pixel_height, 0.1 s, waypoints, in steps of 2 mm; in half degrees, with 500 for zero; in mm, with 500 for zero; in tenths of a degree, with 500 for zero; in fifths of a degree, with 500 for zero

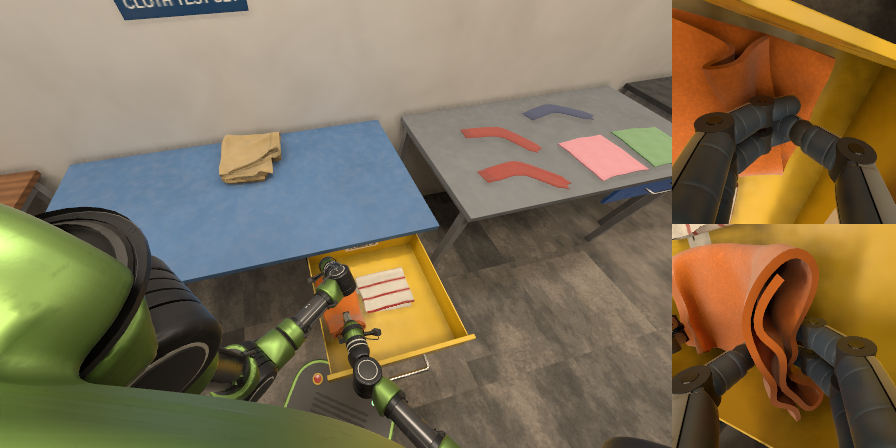R 39 916 213, -11 88 46, 21 47 -86, 2, tips 0 -16 145, 12 4 146, -12 2 147. L -33 937 398, -9 98 15, -43 -18 88, 0, tips 0 -3 140, 12 3 142, -12 3 142. Base. Head 20 55. Camera 1633, 0 82 57, 100 0 0

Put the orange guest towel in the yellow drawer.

R346325359501500500498t500530483i500477487m500476485 L325276355503498503509t500517505i500484505m500484505 B500500500 E498501
